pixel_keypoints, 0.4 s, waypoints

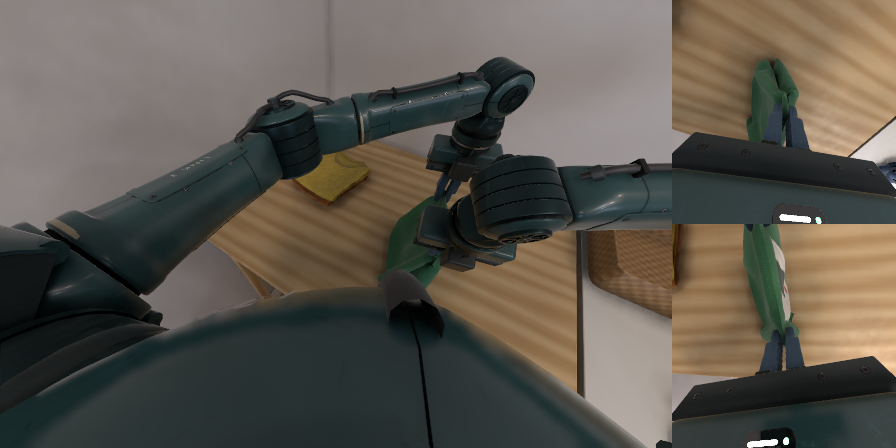R 180 46 392, 11 32 94, 94 26 -20, 7. L 227 -61 476, 1 61 80, 95 25 -20, 7. Base. Head 14 53. Camera 1276, 0 -61 -79

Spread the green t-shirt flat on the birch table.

R630497463589526476609534473 L628370480608450484598447481 B500500500
